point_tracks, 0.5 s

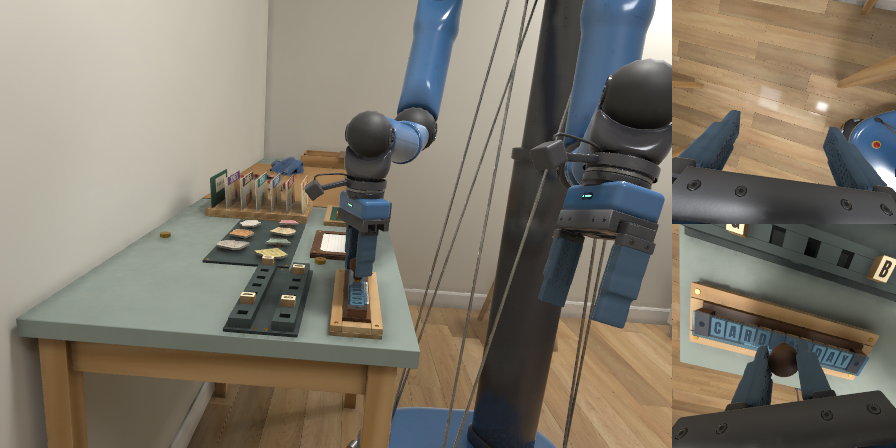R 39 72 843, -7 97 25, -41 -26 87, 30. L 253 81 509, -29 96 1, -6 -3 100, 94. Base. Camera 348, 7 -97 -25
0: (363.4, 196.4, 0.813)
1: (364.3, 269.5, 0.821)
2: (351.1, 259.9, 0.864)
10: (612.3, 190.7, 0.508)
11: (550.6, 291.8, 0.566)
12: (612.5, 312.3, 0.452)
base: (0.000, 0.000, 0.000)

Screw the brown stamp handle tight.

0: (363.3, 196.6, 0.812)
1: (350.7, 267.7, 0.826)
2: (363.9, 262.0, 0.859)
10: (612.1, 190.7, 0.508)
11: (550.5, 291.9, 0.566)
12: (612.3, 312.3, 0.452)
